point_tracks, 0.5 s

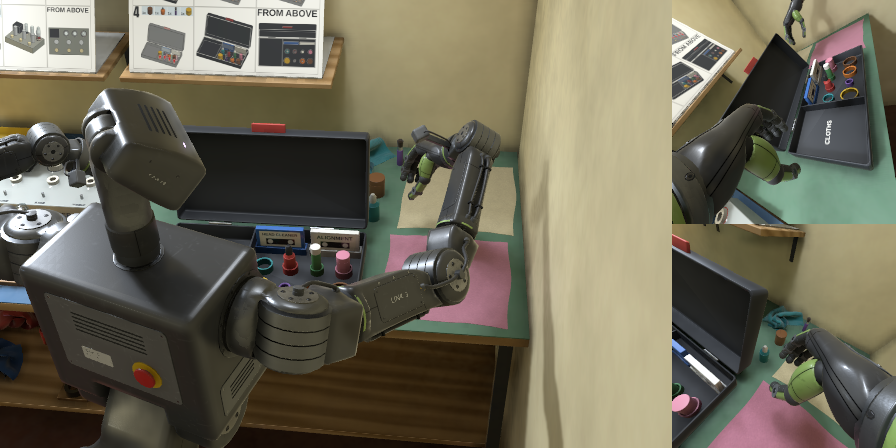R 150 -79 1647, -39 72 58, -14 -66 73, 41, tips 15 20 124, 21 76 125, 4 75 125, -12 77 122, -28 79 109. L -377 -43 1598, 20 71 67, -87 45 -21, 55, tips 15 -12 124, 21 -82 125, 4 -82 126, -13 -82 122, -28 -85 109. Base. Camera 1953, -4 -77 -63
0: (436.7, 137.8, 1.578)
1: (412.4, 193.7, 1.625)
2: (406.2, 174.7, 1.669)
3: (0.015, 0.020, 0.124)
4: (0.021, 0.076, 0.125)
5: (0.004, 0.075, 0.125)
6: (-0.012, 0.077, 0.122)
7: (-0.028, 0.079, 0.109)
10: (119.2, 154.3, 1.517)
11: (124.8, 209.8, 1.590)
12: (160.0, 192.8, 1.606)
13: (0.015, -0.012, 0.124)
14: (0.021, -0.082, 0.125)
15: (0.004, -0.082, 0.126)
16: (-0.013, -0.082, 0.122)
17: (-0.028, -0.085, 0.109)
base: (0.000, 0.000, 0.000)

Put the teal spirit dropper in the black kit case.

0: (436.9, 137.8, 1.578)
1: (412.8, 194.2, 1.624)
2: (406.3, 174.2, 1.670)
3: (0.015, 0.018, 0.125)
5: (0.004, 0.076, 0.125)
6: (-0.012, 0.078, 0.122)
10: (119.8, 154.5, 1.517)
11: (125.1, 210.0, 1.590)
12: (160.4, 193.0, 1.606)
14: (0.021, -0.081, 0.125)
15: (0.004, -0.081, 0.126)
17: (-0.027, -0.085, 0.109)
